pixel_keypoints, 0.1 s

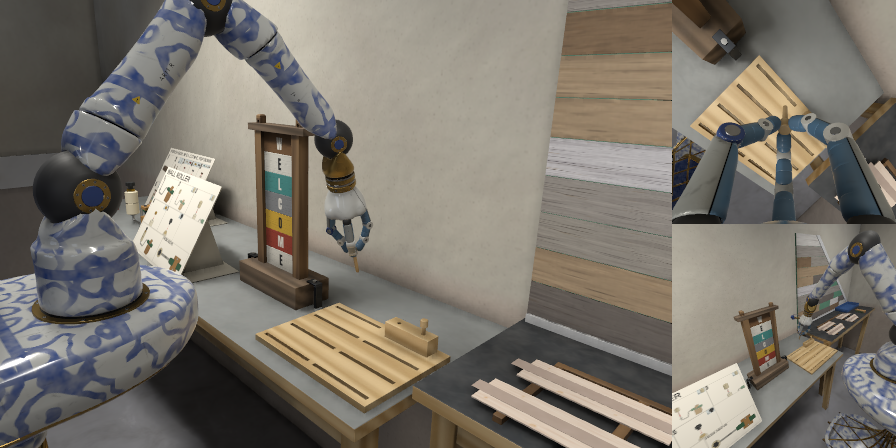R 36 52 1060, 16 85 50, 86 12 -49, 10, tips 0 -13 146, 12 7 146, -11 6 146. Base. Camera 497, 2 -96 -27

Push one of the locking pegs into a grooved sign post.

R478443508488507516496510519t500511495i486492492m514492492 B500500500
